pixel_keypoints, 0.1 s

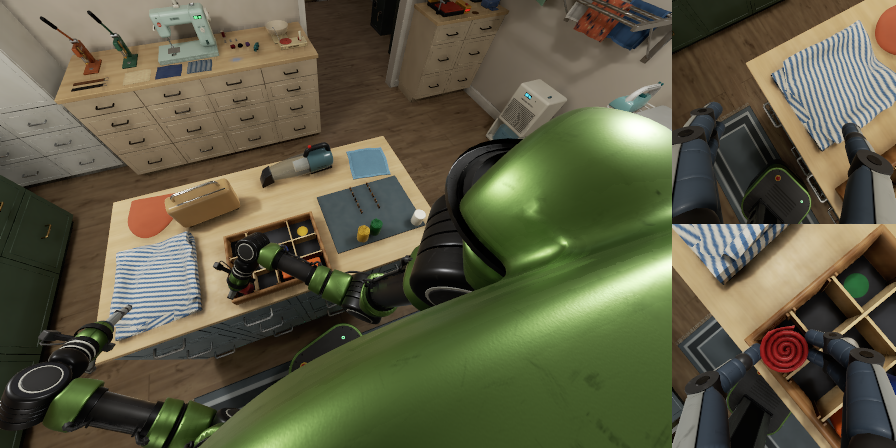R -343 204 830, -39 35 85, 27 -84 47, 45, tips 0 -30 145, 12 31 147, -12 32 147. L -602 298 621, -48 29 82, 29 -84 47, 126, tips 0 75 145, 12 -74 147, -12 -74 147. Base. Head -34 60. Camera 933, 0 -49 -87

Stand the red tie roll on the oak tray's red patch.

R407580525401597527407578518t500511497i500490498m500490498 L255675500 B500500500 E500500
